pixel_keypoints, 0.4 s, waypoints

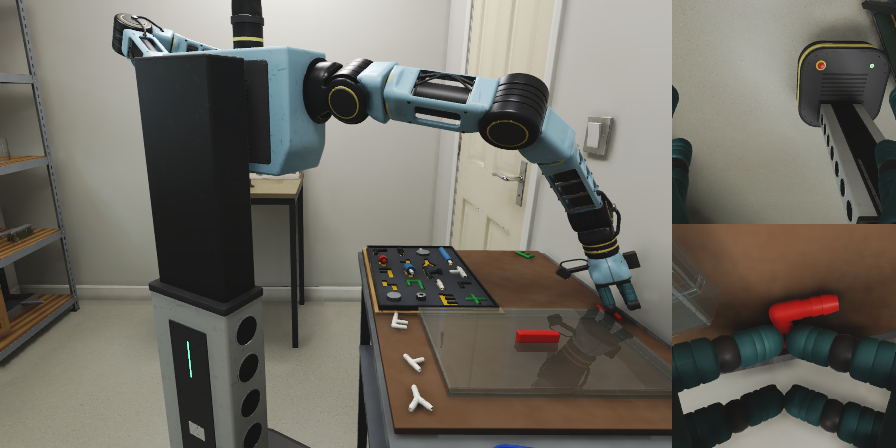R 578 181 851, 37 92 12, 37 -26 89, 0, tips 19 -8 110, 19 9 110, -19 7 109, -19 -8 109. L -274 -255 1322, -1 96 28, 86 15 -49, 112, tips 19 66 131, 19 -66 131, -19 -66 131, -19 66 131. Base. Camera 430, 1 -96 -29

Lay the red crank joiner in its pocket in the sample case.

R766548498784631501783627495t500505496i500491493m500493495r500507495 L410318500428379500397376500
